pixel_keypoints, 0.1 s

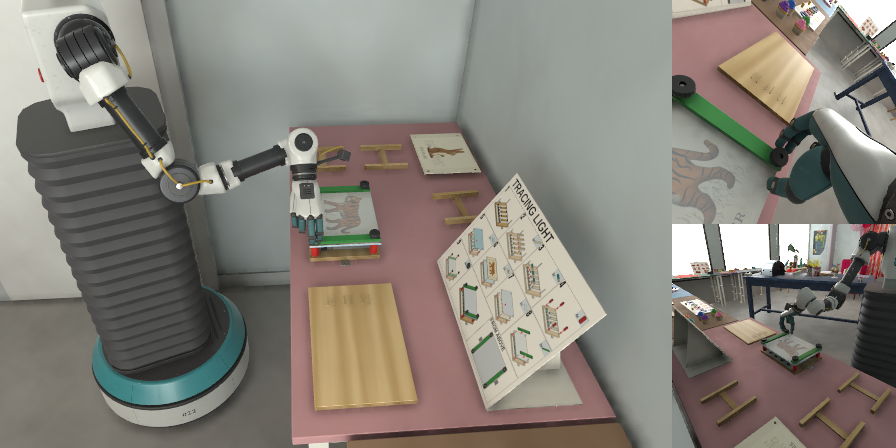R -55 24 1298, -1 79 62, 13 61 -78, 38, tips 13 17 125, 24 69 125, 6 70 126, -10 40 65, -22 40 57. Base. Camera 906, 1 -78 -62

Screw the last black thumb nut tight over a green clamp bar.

R477455499477504497479523502t501506499i499500500m500499499r500500501l500500501 B500500500
